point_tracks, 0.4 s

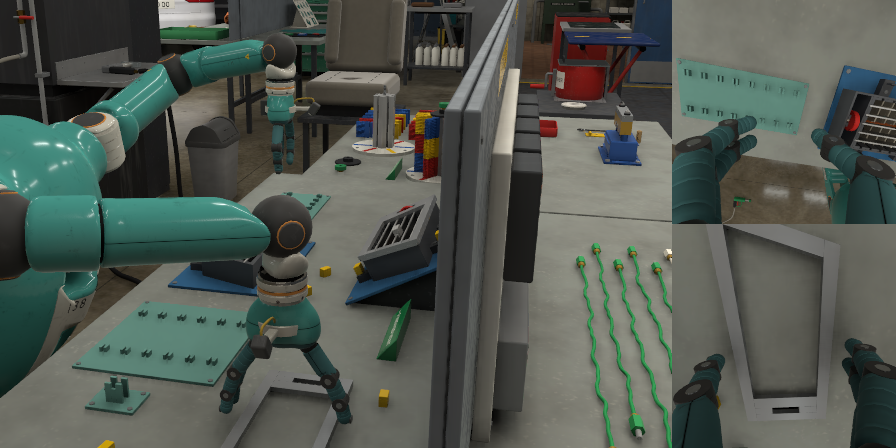R -63 224 960, 0 95 32, -97 -7 22, 126, tips 0 -75 146, 12 74 147, -12 73 147. L -117 -134 1668, 0 95 32, -10 32 -94, 60, tips 0 39 145, 12 -38 147, -12 -38 147. Base. Camera 554, 0 -95 -32
0: (282.1, 315.9, 0.921)
1: (341.7, 411.1, 0.944)
2: (228.8, 396.5, 0.976)
3: (0.000, -0.075, 0.146)
4: (0.012, 0.074, 0.147)
5: (-0.012, 0.073, 0.147)
10: (279.6, 105.4, 1.629)
11: (277.6, 165.4, 1.630)
12: (283.7, 156.4, 1.705)
13: (0.000, 0.039, 0.145)
14: (0.012, -0.038, 0.147)
15: (-0.012, -0.038, 0.147)
base: (0.000, 0.000, 0.000)

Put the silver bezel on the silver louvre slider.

0: (284.5, 319.8, 0.920)
1: (344.3, 414.8, 0.943)
2: (231.2, 400.3, 0.975)
4: (0.012, 0.074, 0.146)
5: (-0.012, 0.074, 0.147)
10: (279.6, 105.5, 1.629)
11: (277.5, 165.5, 1.630)
12: (283.7, 156.4, 1.705)
13: (0.000, 0.039, 0.146)
